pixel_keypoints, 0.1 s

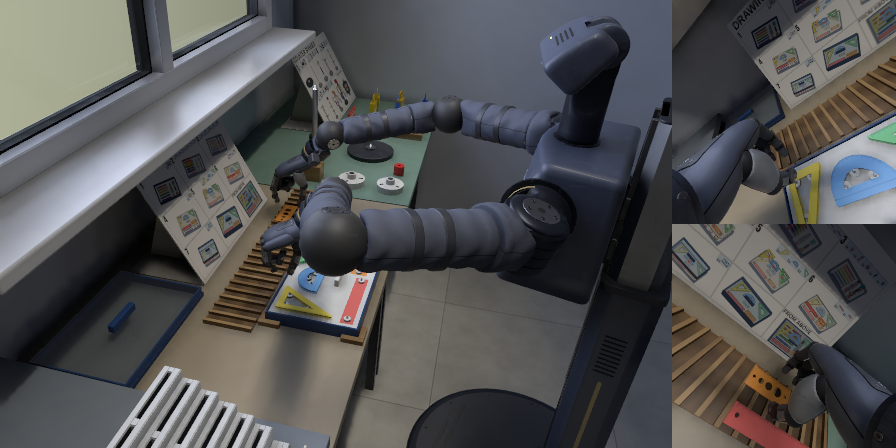R -129 -66 1563, -5 85 52, -98 -15 14, 30, tips 15 16 124, 15 78 126, 6 44 74, -10 40 66, -22 39 60. L -114 92 1214, -4 85 52, 98 13 -13, 9, tips 15 -30 125, 15 -65 125, 7 -43 74, -10 -40 66, -21 -39 59. Base. Camera 816, 3 -85 -52

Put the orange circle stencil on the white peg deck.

R449408502458469502440465503t500500500m500500500r500501499l500500499 L438499474448575474432572475t500500500i500500500m500500500r500500500l500500500
